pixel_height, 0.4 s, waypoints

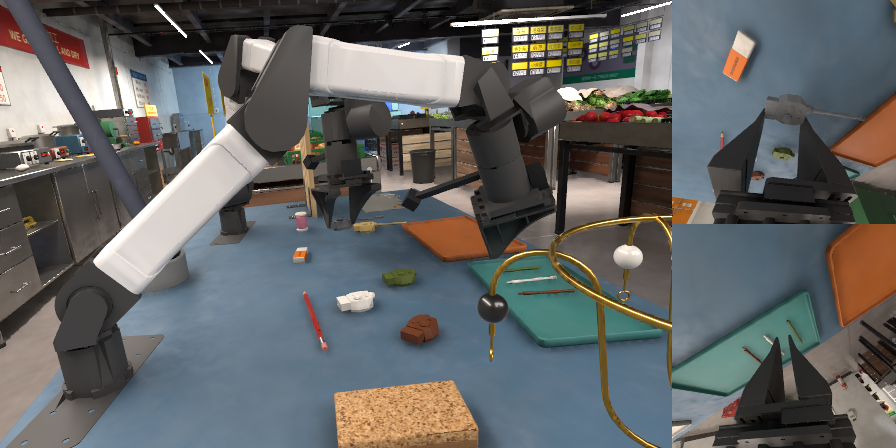R 218 222 604, 35 91 23, 16 -30 94, 13. L -9 202 772, 3 99 -11, 93 1 36, 46. Camera 274, -2 26 97, 100 8 0

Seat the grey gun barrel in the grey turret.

R515246047473481471500 L346239031515487507498
